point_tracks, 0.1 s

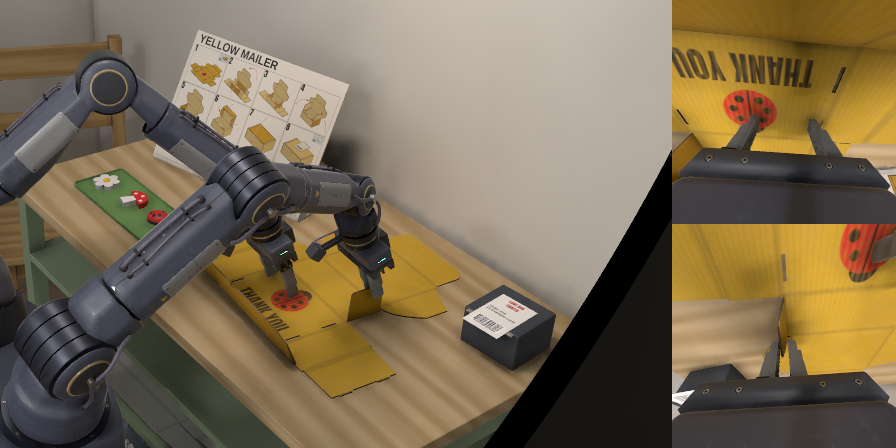R 68 115 1954, 20 74 64, -55 -46 70, 12. L -103 105 2040, 19 75 64, -54 -46 70, 70. Base. Camera 1161, 7 -86 -51
0: (360.3, 238.1, 1.877)
1: (377.7, 291.2, 1.943)
2: (367.5, 282.3, 1.965)
10: (265.5, 231.3, 1.963)
11: (268.2, 267.0, 2.071)
12: (292.6, 290.9, 2.008)
base: (0.000, 0.000, 0.000)

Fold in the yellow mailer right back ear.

0: (360.1, 238.6, 1.877)
1: (377.0, 291.4, 1.944)
2: (367.7, 283.3, 1.964)
10: (265.2, 237.5, 1.970)
11: (267.6, 273.1, 2.078)
12: (292.1, 296.8, 2.015)
